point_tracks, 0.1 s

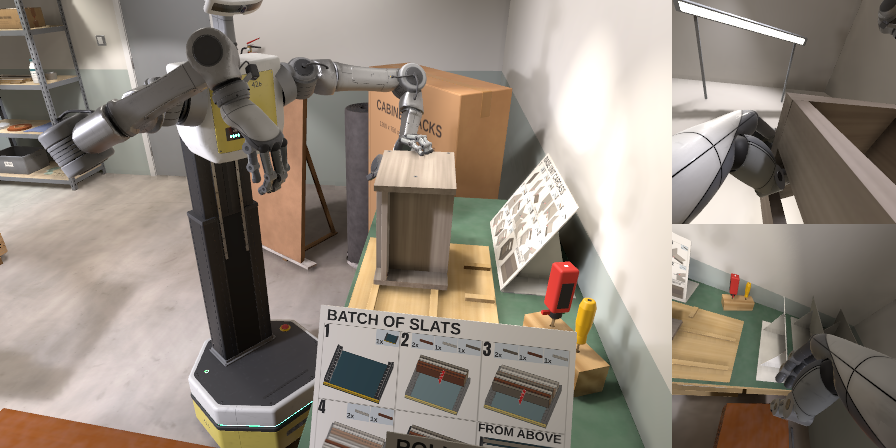R -132 -82 883, -9 82 56, 78 41 -48, 24, tips 15 30 134, 24 70 136, 7 71 135, -12 72 131. L 248 -193 1368, 52 41 -75, 4 87 50, 9, tips 17 -38 134, 24 -63 135, 6 -64 134, -12 -64 131. Base. Camera 1509, -3 -89 -45
0: (264.0, 117.4, 0.816)
1: (255.6, 174.4, 0.894)
2: (272.4, 183.0, 0.873)
3: (0.015, 0.030, 0.134)
4: (0.024, 0.070, 0.136)
5: (0.007, 0.071, 0.135)
6: (-0.012, 0.072, 0.131)
10: (395.7, 144.0, 1.458)
11: (421.0, 160.6, 1.376)
12: (421.6, 151.1, 1.361)
13: (0.017, -0.038, 0.134)
14: (0.024, -0.063, 0.135)
15: (0.006, -0.064, 0.134)
16: (-0.012, -0.064, 0.131)
base: (0.000, 0.000, 0.000)

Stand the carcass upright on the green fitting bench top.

0: (263.6, 117.7, 0.815)
1: (255.3, 174.8, 0.893)
2: (272.0, 183.3, 0.872)
3: (0.016, 0.030, 0.134)
5: (0.007, 0.070, 0.135)
6: (-0.012, 0.071, 0.131)
10: (394.3, 134.9, 1.419)
11: (419.9, 153.2, 1.340)
12: (420.3, 146.8, 1.328)
13: (0.024, -0.088, 0.103)
14: (0.021, -0.036, 0.121)
15: (0.005, -0.051, 0.128)
16: (-0.011, -0.057, 0.129)
